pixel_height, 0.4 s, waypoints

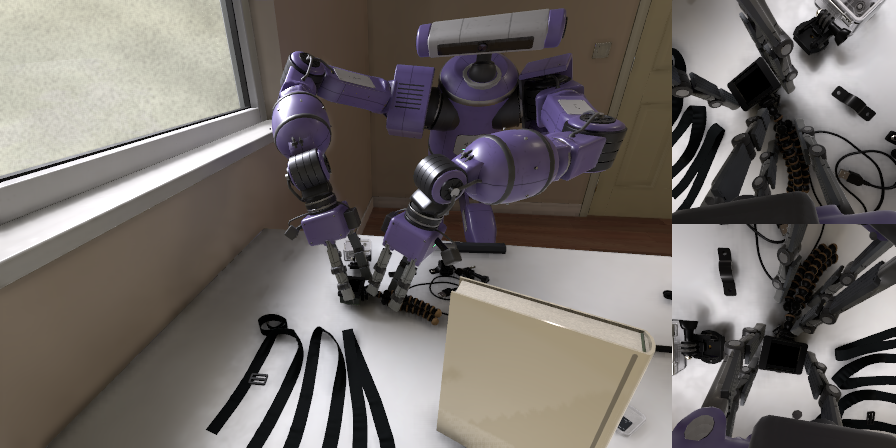R 1 419 565, 27 94 -22, -23 -16 -96, 64. L 81 425 542, -32 94 6, 58 15 80, 34. Camera 458, -3 45 89, 100 7 0

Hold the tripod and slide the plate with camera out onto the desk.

R349283036500500499485 L389290031501500499498
